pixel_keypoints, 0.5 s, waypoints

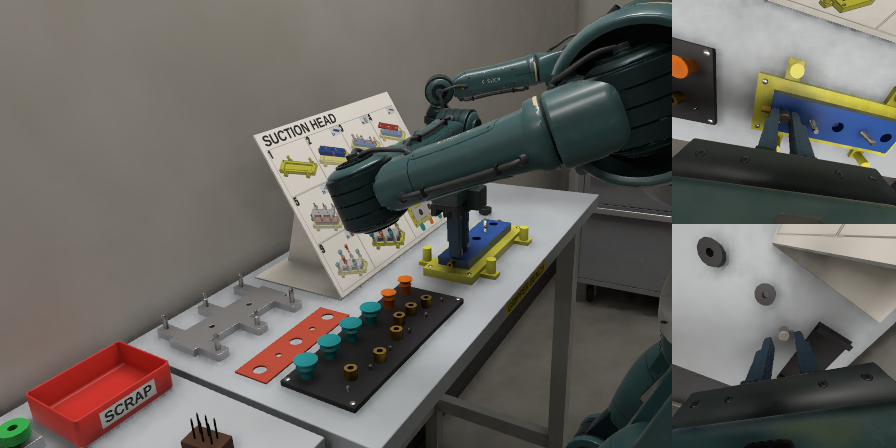R 241 -97 1402, 8 94 34, -98 13 -12, 29. L 211 40 1055, 8 93 35, 56 -33 76, 15. Base. Camera 468, -8 -93 -35

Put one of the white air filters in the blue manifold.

R603367503614442503593446503 L619434501625526505614542495 B500500500
